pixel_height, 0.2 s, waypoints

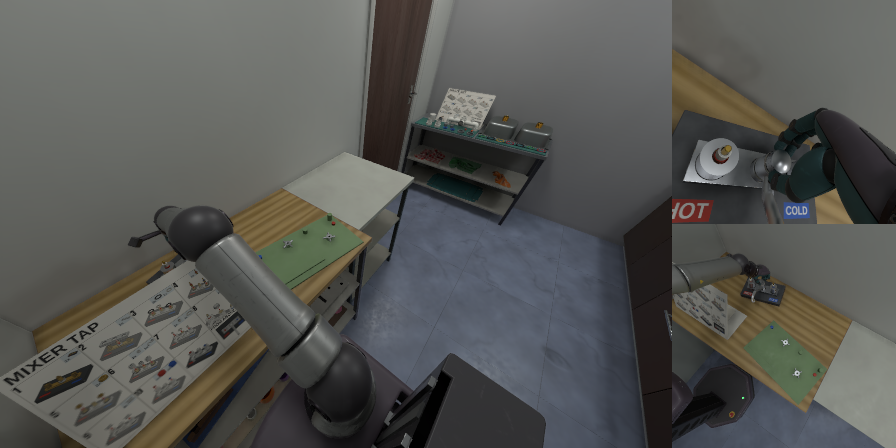R -570 649 561, -1 100 1, -74 -2 67, 24, tips 15 27 124, 24 66 125, 6 67 125, -10 40 66, -22 39 59. Base. Camera 756, 0 68 73, 100 0 0

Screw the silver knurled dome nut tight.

R180247107500500500482t503528489i498483494m499484494r500500497l501500498 B500500500
